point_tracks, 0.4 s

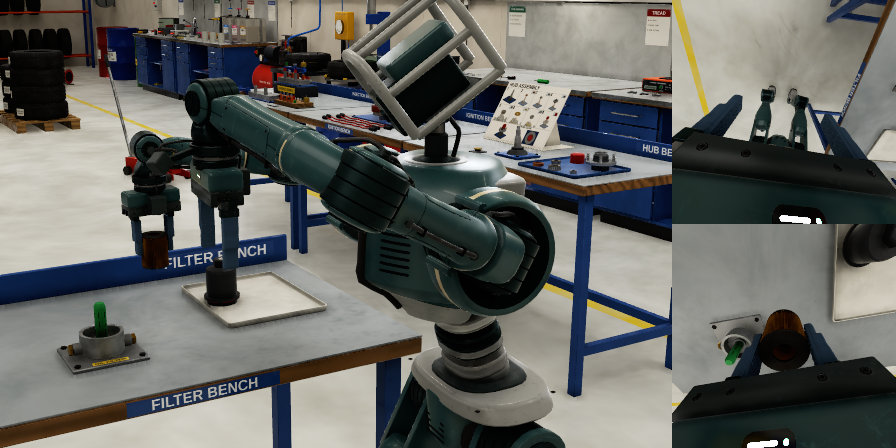R -377 47 1931, 2 97 25, 85 -15 51, 55. L -166 35 1316, 0 97 25, -38 -23 90, 110. Base. Camera 701, -1 -97 -25
0: (149.2, 189.0, 1.900)
1: (136.0, 248.5, 1.911)
2: (170.2, 242.6, 1.950)
10: (214.7, 164.3, 1.286)
11: (206.2, 236.9, 1.374)
12: (230.4, 260.0, 1.257)
base: (0.000, 0.000, 0.000)

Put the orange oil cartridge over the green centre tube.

0: (114.8, 200.2, 1.818)
1: (101.7, 262.0, 1.830)
2: (136.3, 256.1, 1.867)
10: (214.6, 164.3, 1.286)
11: (206.2, 236.9, 1.374)
12: (230.4, 260.0, 1.257)
